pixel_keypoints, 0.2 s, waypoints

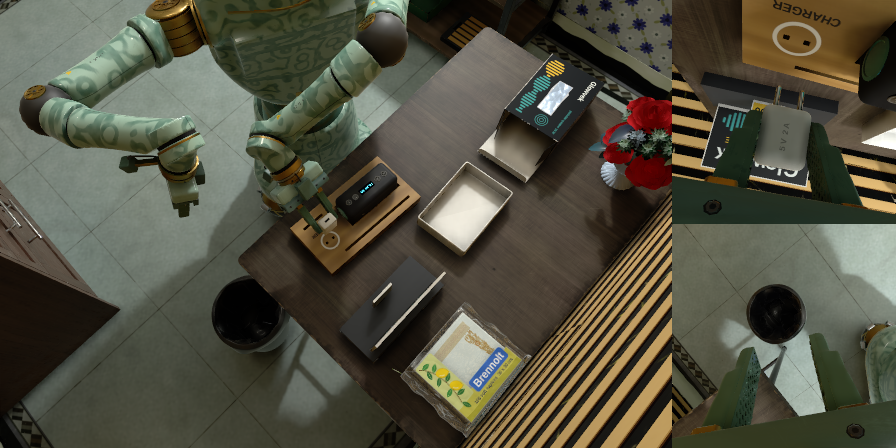R -315 -45 1012, -23 46 86, -34 -87 37, 40. L -25 -7 1070, 53 74 41, 73 -65 23, 35. Base. Camera 1857, -6 -37 -93

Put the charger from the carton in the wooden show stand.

R343417500 L457441535495495529480514532 B500500500
